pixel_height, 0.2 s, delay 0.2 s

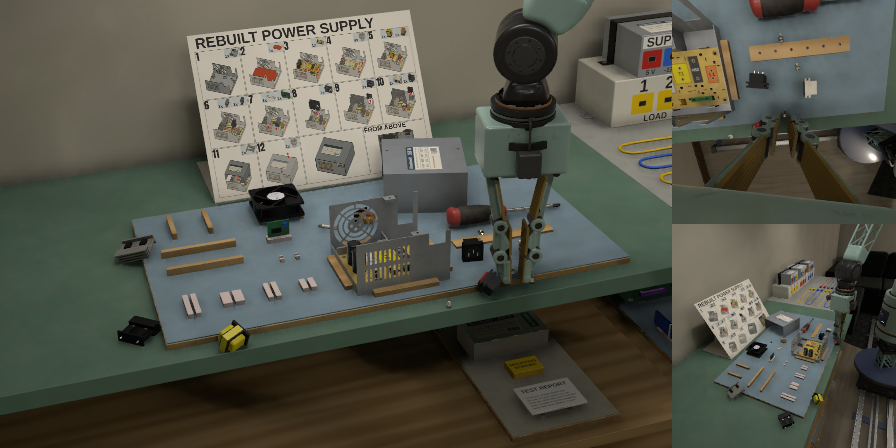R 241 781 1357, 0 100 0, 100 0 5, 16. Base. Camera 816, -2 46 89, 100 3 0

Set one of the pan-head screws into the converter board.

R514264035500500500491 B500500500
